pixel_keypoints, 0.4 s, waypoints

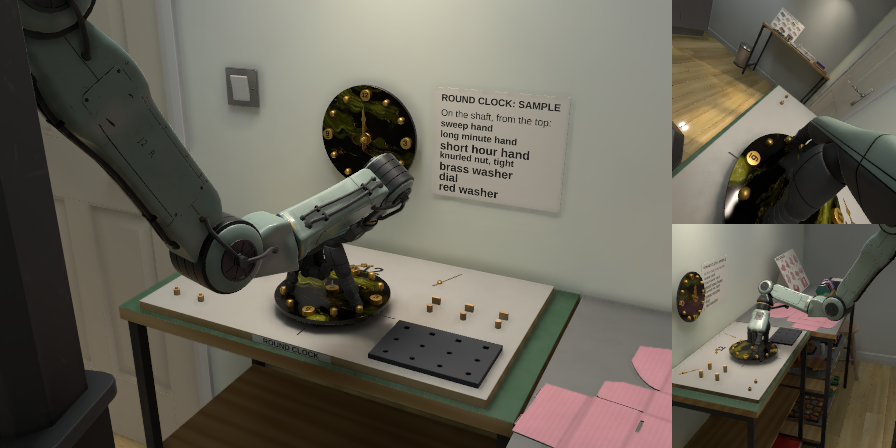R -24 127 1313, 4 92 39, -87 -16 47, 82, tips 17 -11 148, 19 128 147, 8 52 90, -13 48 80. Base. Camera 1517, -2 -93 -38

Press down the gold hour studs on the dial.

R481524501502623504461606498t509505502i506486504m500500500r500500500 B500500500
